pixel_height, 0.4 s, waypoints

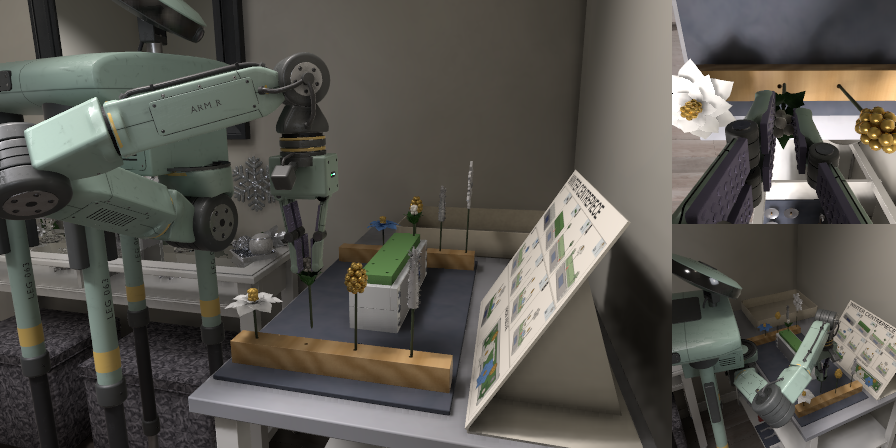R -45 210 710, 1 100 -1, 95 -1 -31, 12. Base. Camera 383, -1 22 98, 100 3 0

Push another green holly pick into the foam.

R369204228500500500494 B500500500
